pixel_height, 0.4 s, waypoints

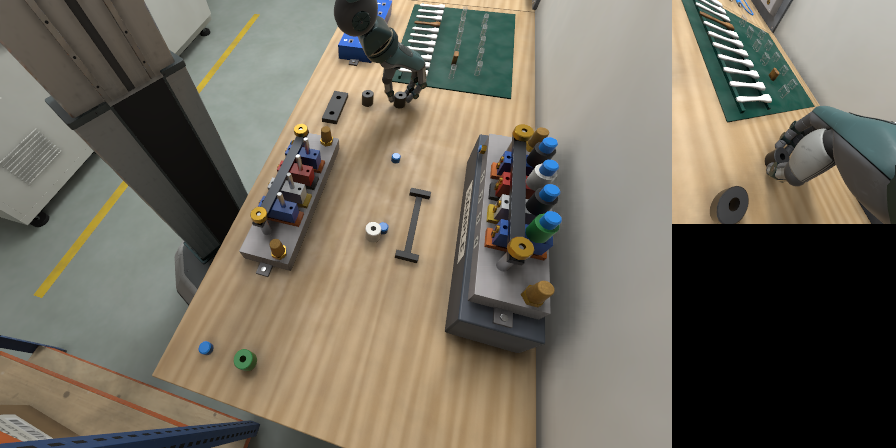R 127 499 636, 0 100 0, 97 0 22, 21, tips 16 27 124, 21 63 125, 4 64 125. Base. Camera 524, -4 86 50, 100 5 0

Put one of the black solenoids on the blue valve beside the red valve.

R399093029500501499485t500510498i500494499m500495499 B500500500
